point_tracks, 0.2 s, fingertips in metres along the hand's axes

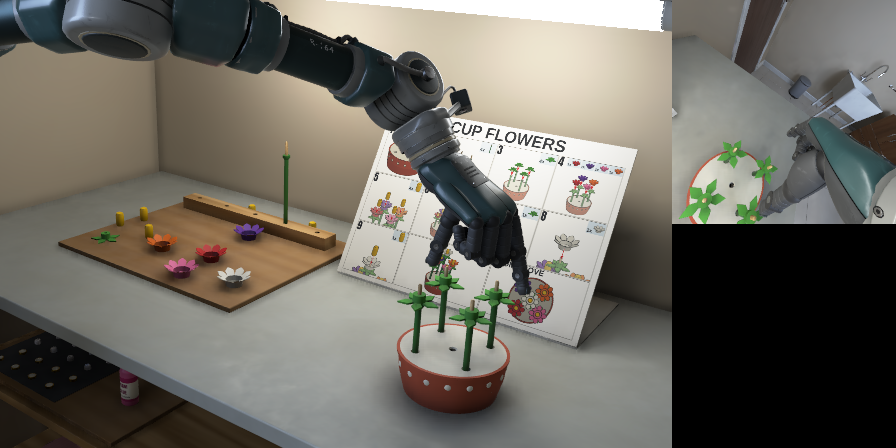R 163 54 917, -1 93 37, 78 24 -58, 72, tips 15 -12 123, 15 106 124, 6 44 75, -10 40 66, -21 39 59. Base. Camera 543, 3 -94 -34
0: (485.0, 170.3, 0.873)
1: (442.1, 258.7, 0.944)
2: (512.3, 280.9, 0.891)
3 thumb: (0.015, -0.012, 0.123)
4 index: (0.015, 0.106, 0.124)
5 middle: (0.006, 0.044, 0.075)
6 ring: (-0.010, 0.040, 0.066)
7 little: (-0.021, 0.039, 0.059)
base: (0.000, 0.000, 0.000)

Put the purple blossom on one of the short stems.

0: (482.5, 161.6, 0.875)
1: (446.0, 252.5, 0.941)
2: (502.9, 270.0, 0.898)
3 thumb: (0.015, 0.004, 0.125)
4 index: (0.015, 0.095, 0.126)
6 ring: (-0.010, 0.041, 0.065)
7 little: (-0.021, 0.040, 0.059)
